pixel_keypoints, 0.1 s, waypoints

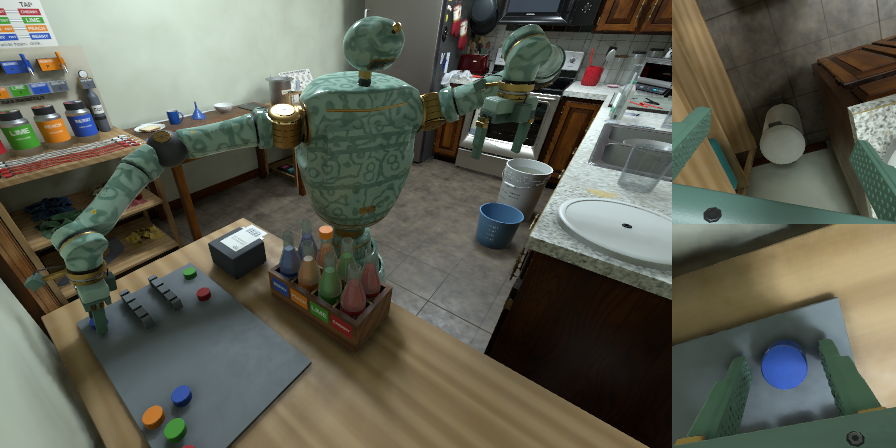R -558 226 733, -14 90 41, -72 -38 58, 54. L 386 -177 749, 0 84 55, 94 -18 28, 110. Base. Camera 615, 0 -83 -55

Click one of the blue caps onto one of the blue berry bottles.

R254578501265647519262637483 L674310500 B500500500
